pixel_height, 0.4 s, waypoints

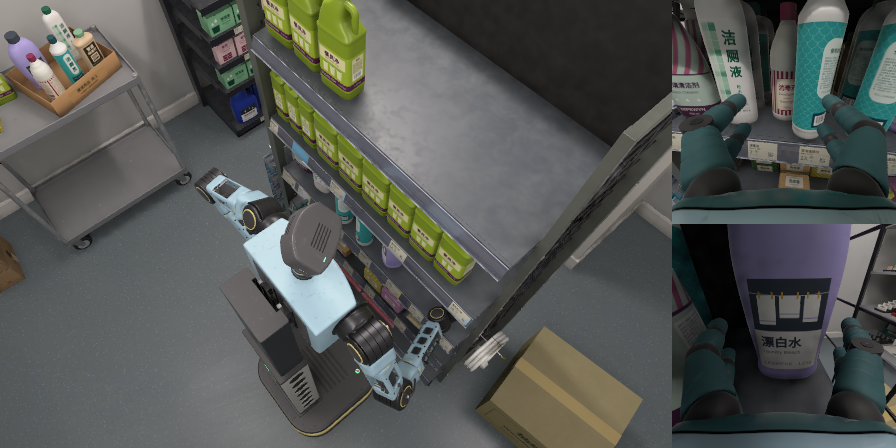R 472 1578 616, 83 0 56, 56 0 -83, 112, tips 19 -67 131, 19 68 131, -19 67 131, -19 -67 131. L -124 1551 886, 69 1 72, 72 0 -69, 78, tips 19 47 131, 19 -47 132, -19 -47 131, -19 48 131. Base. Camera 1655, -3 88 48, 100 3 0

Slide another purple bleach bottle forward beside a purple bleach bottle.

R500277068500500501500t500500500i500500500m500500500r500500500 L314212103500500500501t500501500i500500500m500500500r500500500 B500500500
